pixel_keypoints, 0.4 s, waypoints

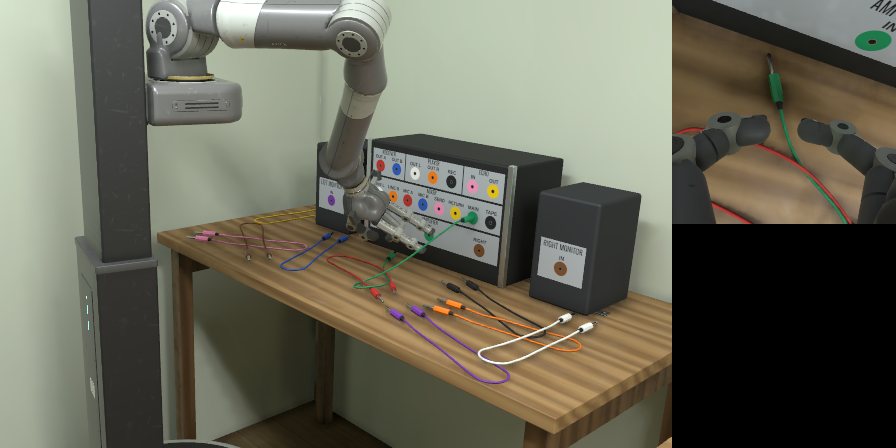R 119 39 1870, 38 69 62, 82 6 -58, 23, tips 0 -24 158, 30 125 157, 0 22 160, -30 125 157. Camera 599, 3 -96 -27

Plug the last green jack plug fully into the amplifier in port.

R537500525547546523559547525t500500500i500500500m500500500r500500500
